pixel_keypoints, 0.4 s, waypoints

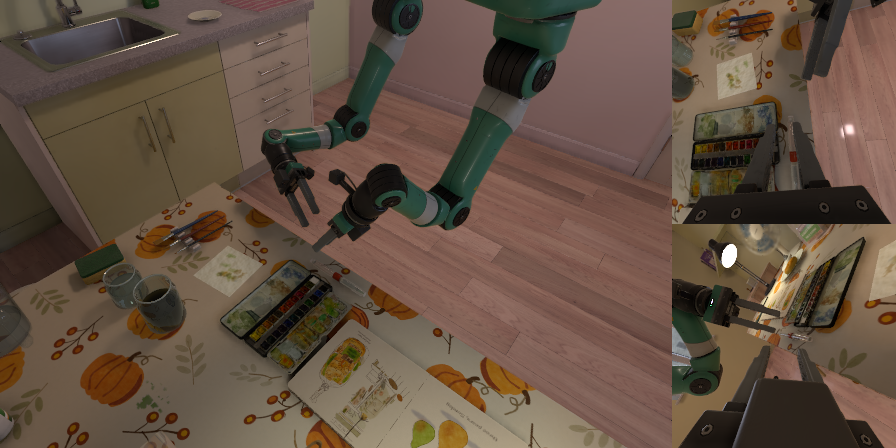R -64 -20 974, 42 80 -43, -54 60 59, 40. L -29 42 895, -49 45 75, 63 -41 66, 25. Base. Camera 734, -1 -73 -68

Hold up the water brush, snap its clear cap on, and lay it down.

done
